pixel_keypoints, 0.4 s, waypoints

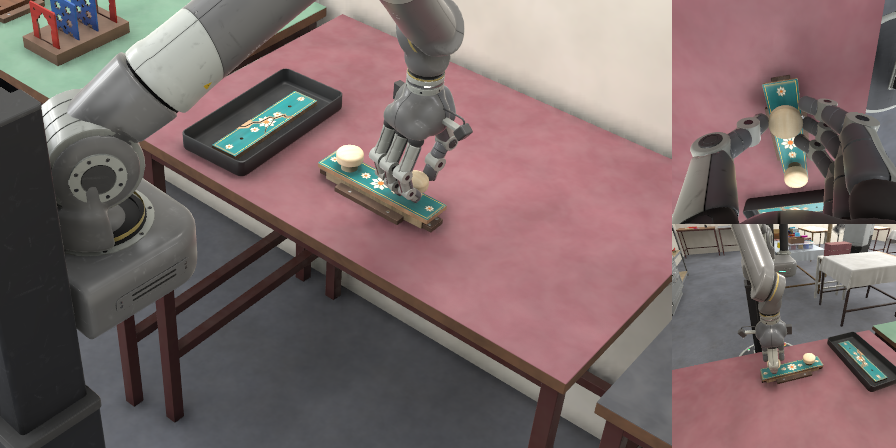R 133 -80 1863, -3 77 63, -79 37 -49, 43, tips 0 -32 176, 30 27 177, 0 34 179, -30 27 178. Base. Camera 1988, 3 -78 -63

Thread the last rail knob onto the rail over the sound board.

R585340501589422499568437503t500504499i500500500m500491498r500499500 B500500500
